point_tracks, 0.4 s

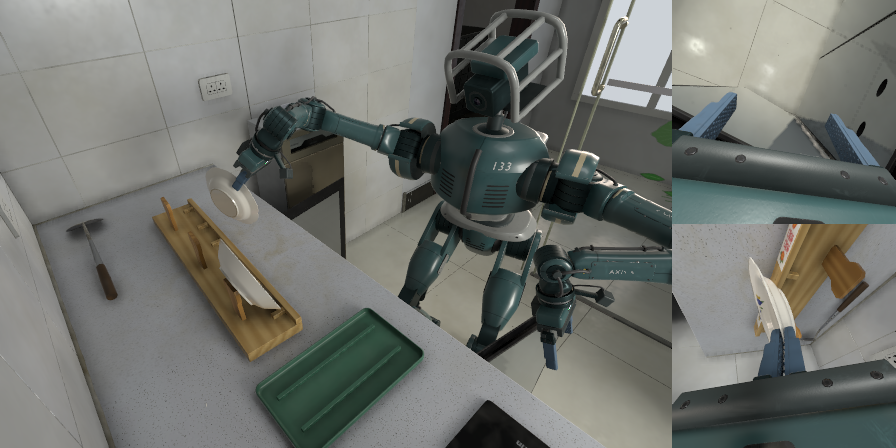R -246 -101 964, -59 59 56, -32 46 -83, 4. L 490 265 832, 28 89 36, -64 45 -62, 110. Base. Camera 1057, -3 -81 -58
0: (260.4, 150.3, 0.898)
1: (240.4, 181.5, 0.974)
2: (235.4, 185.0, 0.955)
10: (554.7, 299.1, 0.790)
11: (550.1, 364.1, 0.792)
12: (566.4, 325.7, 0.873)
base: (0.000, 0.000, 0.000)

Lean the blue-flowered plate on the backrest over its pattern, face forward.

0: (224.7, 161.1, 0.905)
1: (205.5, 179.0, 0.993)
2: (200.0, 182.4, 0.978)
